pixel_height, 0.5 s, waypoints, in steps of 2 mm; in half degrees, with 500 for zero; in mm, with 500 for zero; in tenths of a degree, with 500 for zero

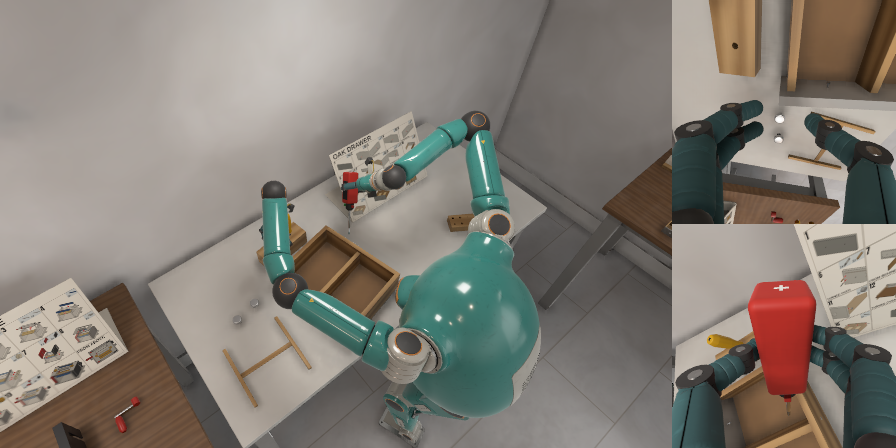R 33 1118 991, -54 71 46, 83 39 39, 35, tips 0 -26 144, 12 26 146, -12 26 146. L -213 1171 794, -8 99 -9, 77 0 -63, 39, tips 0 29 146, 12 -28 147, -12 -28 147. Base. Camera 1403, -1 80 60, 100 2 0

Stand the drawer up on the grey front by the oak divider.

R374165159551458513486t500542475i500463484m500463483 L315236115494500504501t500500500i500500500m500499500 B500500500
